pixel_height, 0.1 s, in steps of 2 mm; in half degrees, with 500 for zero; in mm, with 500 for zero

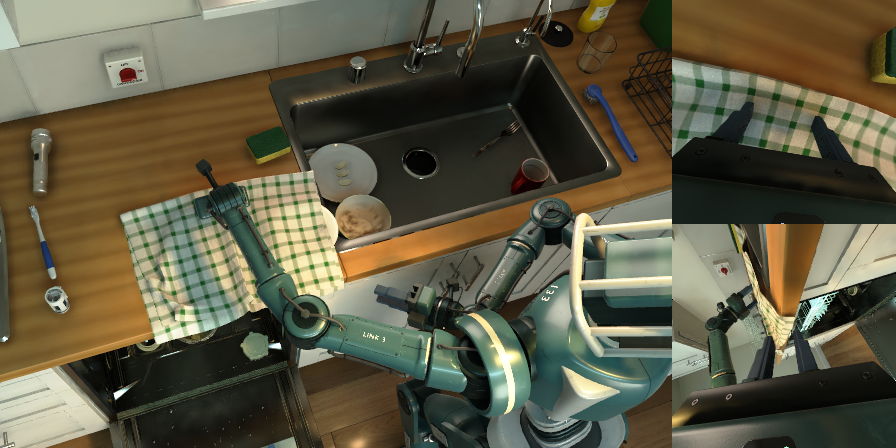R 223 1305 551, -86 31 39, 29 95 -13, 27. L -150 1314 765, -19 87 46, 93 0 37, 82. Camera 2241, 8 87 48, 100 -9 0

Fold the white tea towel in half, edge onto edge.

R381294468 L214197463501498501500
